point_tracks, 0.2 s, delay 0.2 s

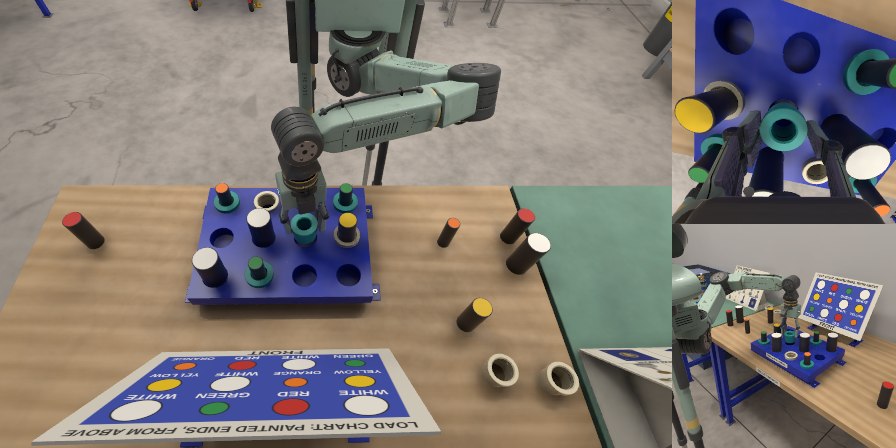R -68 -3 773, -3 54 84, -96 22 -18, 57. Base. Camera 770, 3 -54 -84
0: (300.3, 186.3, 0.673)
1: (320.5, 217.8, 0.780)
2: (285.3, 225.9, 0.766)
base: (0.000, 0.000, 0.000)

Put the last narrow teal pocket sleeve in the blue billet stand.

0: (301.0, 189.9, 0.680)
1: (318.9, 221.1, 0.786)
2: (288.2, 228.2, 0.774)
